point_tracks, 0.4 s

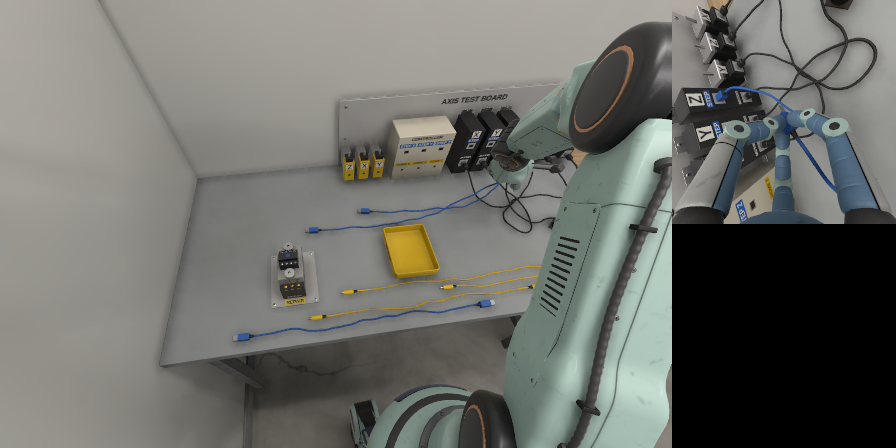R 483 -135 787, 46 10 88, -62 74 24, 6, tips 0 -6 144, 12 6 145, -13 5 145. Base. Head -8 54. Camera 1542, 0 -59 -81
0: (511.2, 162.4, 0.682)
1: (511.1, 171.3, 0.784)
2: (504.0, 178.6, 0.790)
3: (0.000, -0.006, 0.144)
4: (0.012, 0.006, 0.145)
5: (-0.013, 0.005, 0.145)
base: (0.000, 0.000, 0.000)
head: (-0.140, 0.940)

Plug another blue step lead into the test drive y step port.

0: (527.8, 161.8, 0.685)
1: (510.4, 164.1, 0.800)
2: (507.2, 170.8, 0.803)
3: (0.000, -0.002, 0.142)
4: (-0.009, 0.001, 0.133)
5: (0.008, 0.000, 0.133)
